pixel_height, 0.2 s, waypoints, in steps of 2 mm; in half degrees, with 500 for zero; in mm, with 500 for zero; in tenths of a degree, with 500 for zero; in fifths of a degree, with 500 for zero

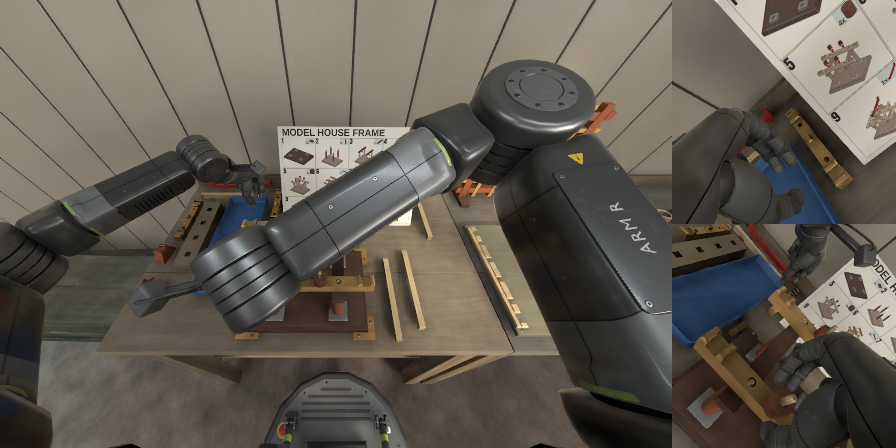R -112 372 195, 3 100 2, -26 -1 97, 38, tips 15 20 125, 24 74 125, 6 73 126, -10 42 64, -22 41 58. L -235 447 489, 0 100 -1, -13 -1 -99, 22, tips 15 -28 124, 24 -65 125, 6 -66 125, -10 -40 66, -21 -39 60. Base. Head 0 45. Camera 1349, 0 75 66, 100 0 0

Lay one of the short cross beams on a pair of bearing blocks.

R271272497t500500500i500499500m500499500r500499501l500499501 L255197451501500500501t500500500i500501500m500500500r500500501l500500501 B500500500 E500499
